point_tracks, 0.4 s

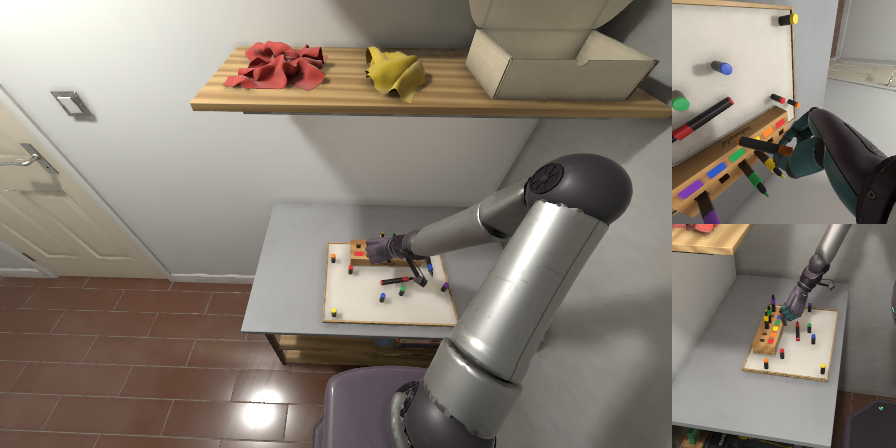R 151 86 890, 22 -11 97, -90 37 24, 4, tips 16 34 124, 16 60 125, 6 45 63, -10 43 56, -22 42 51. Base. Camera 868, 0 -65 -76
0: (378.3, 257.1, 0.773)
1: (383.9, 247.6, 0.887)
2: (377.2, 250.0, 0.892)
3: (0.016, 0.034, 0.124)
4: (0.016, 0.060, 0.125)
5: (0.006, 0.045, 0.063)
6: (-0.010, 0.043, 0.056)
7: (-0.022, 0.042, 0.051)
base: (0.000, 0.000, 0.000)

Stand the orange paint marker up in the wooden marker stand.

0: (376.3, 246.1, 0.800)
1: (375.3, 232.0, 0.913)
2: (369.5, 232.1, 0.914)
3: (0.016, 0.044, 0.121)
4: (0.017, 0.050, 0.122)
7: (-0.022, 0.042, 0.052)
